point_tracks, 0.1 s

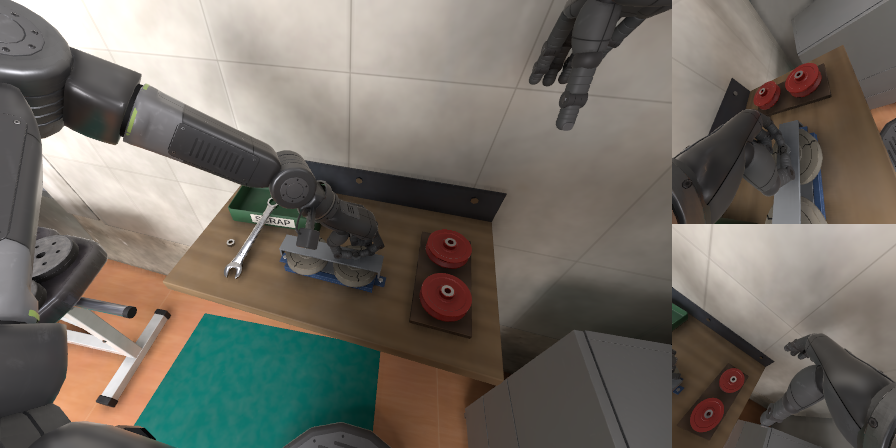R 252 -151 339, 2 68 73, 24 -71 66, 96, tips 15 -12 123, 21 106 124, 4 106 125, -13 107 122, -28 104 102. L 40 65 582, 2 68 73, -99 11 -7, 5, tips 17 -33 106, 18 -60 108, 7 -45 63, -10 -43 56, -22 -42 51. Base. Head 14 46. Camera 1414, -2 -68 -73
0: (625.6, -47.7, 0.251)
1: (566.0, 116.9, 0.301)
2: (541.2, 74.0, 0.377)
3: (0.015, -0.012, 0.123)
4: (0.021, 0.106, 0.124)
5: (0.004, 0.106, 0.125)
6: (-0.013, 0.107, 0.122)
7: (-0.028, 0.104, 0.102)
10: (356.9, 212.8, 0.495)
11: (348.8, 256.2, 0.582)
12: (360.9, 254.8, 0.583)
13: (0.017, -0.033, 0.106)
14: (0.018, -0.060, 0.108)
15: (0.007, -0.045, 0.063)
16: (-0.010, -0.043, 0.056)
17: (-0.022, -0.042, 0.051)
base: (0.000, 0.000, 0.000)
head: (0.244, 0.802)

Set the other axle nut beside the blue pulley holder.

0: (626.8, -48.0, 0.250)
1: (566.9, 117.0, 0.300)
2: (541.8, 74.0, 0.376)
10: (358.0, 213.7, 0.493)
11: (350.2, 256.8, 0.580)
12: (360.0, 255.2, 0.582)
13: (0.018, -0.037, 0.103)
14: (0.019, -0.054, 0.105)
16: (-0.010, -0.042, 0.056)
